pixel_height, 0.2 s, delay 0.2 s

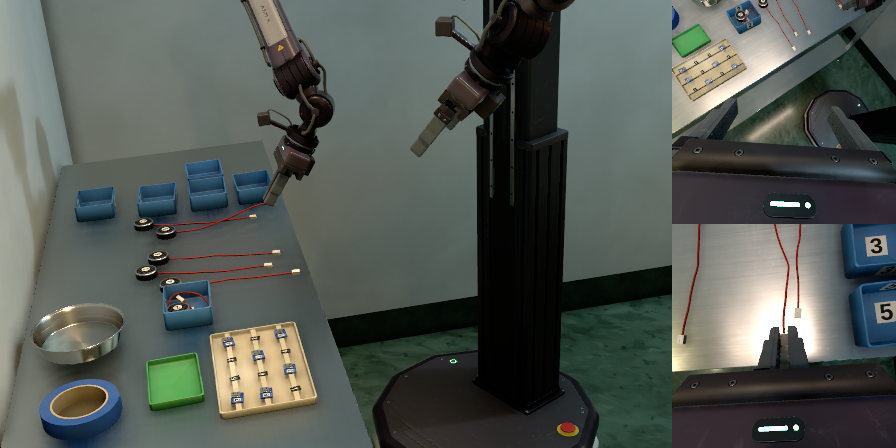R -186 743 1757, -53 84 -10, -18 0 98, 9. L 118 477 1338, -54 79 30, 48 -1 88, 110. Base. Camera 792, -3 42 91, 100 7 0

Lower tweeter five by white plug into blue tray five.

R230158145500499500491 L435132315 B500500500
